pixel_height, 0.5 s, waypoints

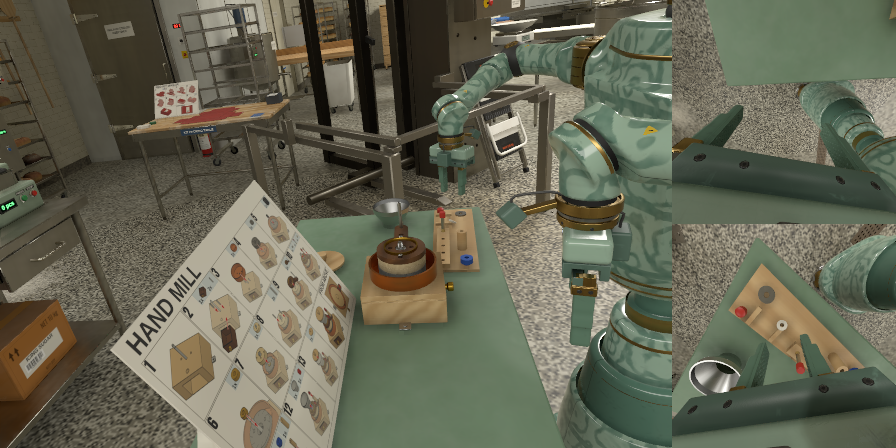R 255 483 1195, 0 100 -1, 69 0 -72, 45. L 256 379 489, 0 100 0, 40 0 91, 108. Base. Camera 598, -6 41 91, 99 14 0

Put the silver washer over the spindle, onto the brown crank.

R459199055500521500500 L578305220500500500500 B500500500
